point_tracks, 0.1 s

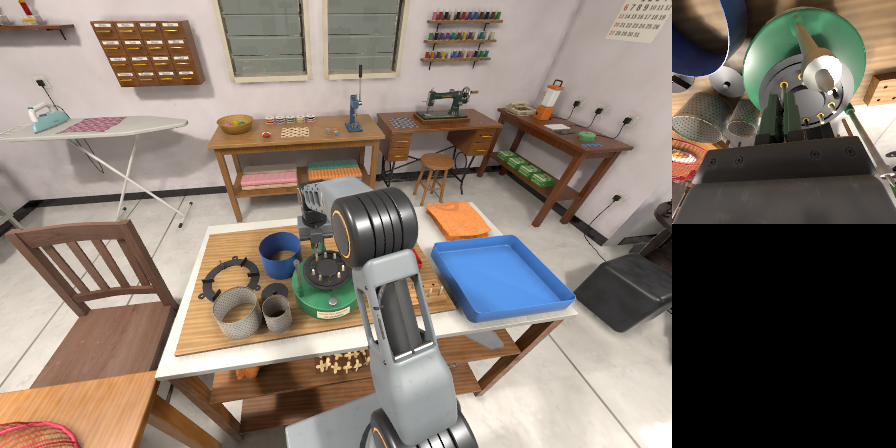R -60 67 790, 0 76 64, 98 -11 13, 6. Base. Camera 744, 0 -76 -64
0: (313.3, 214.0, 0.712)
1: (311.1, 245.4, 0.788)
2: (319.5, 244.3, 0.791)
base: (0.000, 0.000, 0.000)

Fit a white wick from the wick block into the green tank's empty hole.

0: (313.7, 219.9, 0.726)
1: (312.4, 250.1, 0.802)
2: (318.8, 249.3, 0.804)
